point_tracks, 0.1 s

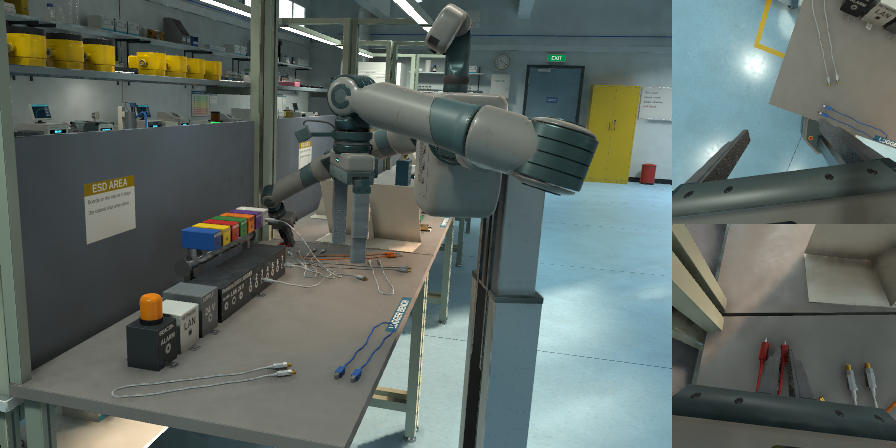R -188 77 2461, 23 70 67, 90 12 -43, 13. L 21 39 1066, -3 98 21, -22 -21 95, 128. Base. Camera 1405, 4 -98 -21
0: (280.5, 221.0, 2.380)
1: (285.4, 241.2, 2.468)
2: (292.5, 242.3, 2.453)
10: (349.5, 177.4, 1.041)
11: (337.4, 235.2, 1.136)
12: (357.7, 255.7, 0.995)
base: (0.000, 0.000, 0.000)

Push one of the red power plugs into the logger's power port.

0: (280.3, 217.8, 2.374)
1: (286.6, 238.3, 2.459)
2: (290.8, 239.0, 2.451)
10: (349.5, 177.3, 1.041)
11: (337.4, 235.2, 1.136)
12: (357.6, 255.6, 0.996)
